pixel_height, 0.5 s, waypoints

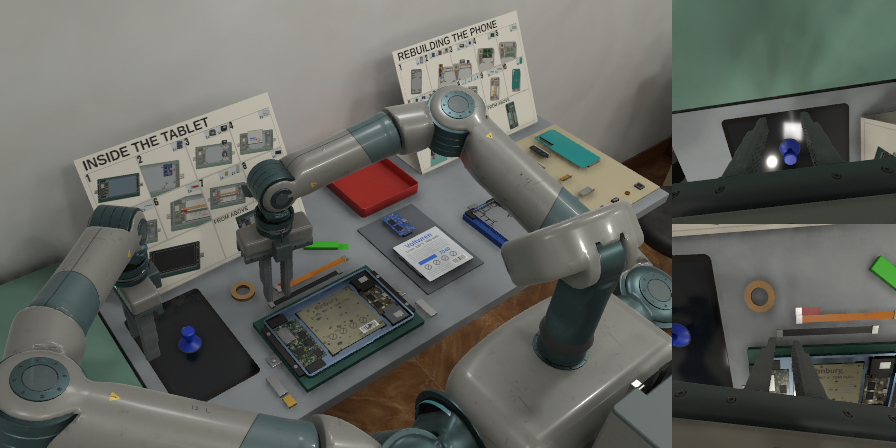R -83 973 898, 0 100 1, 90 0 43, 24. L -303 953 756, 0 100 -1, -59 1 81, 50. Camera 1022, 2 66 75, 100 -3 0

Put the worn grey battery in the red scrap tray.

R305295056500571500500 L143340069500500500500
